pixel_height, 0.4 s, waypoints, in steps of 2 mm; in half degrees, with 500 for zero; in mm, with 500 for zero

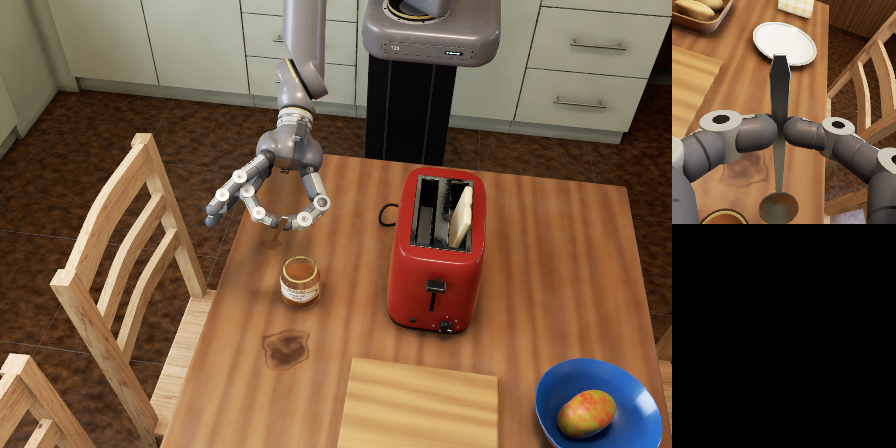R -92 822 785, -12 41 -90, -97 -23 3, 3, tips 0 -17 158, 30 108 170, 0 10 160, -30 107 170. Camera 1849, 0 72 69, 100 0 0

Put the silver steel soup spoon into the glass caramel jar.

R288212512472535479497t500503499i500500500m500496497r500501500
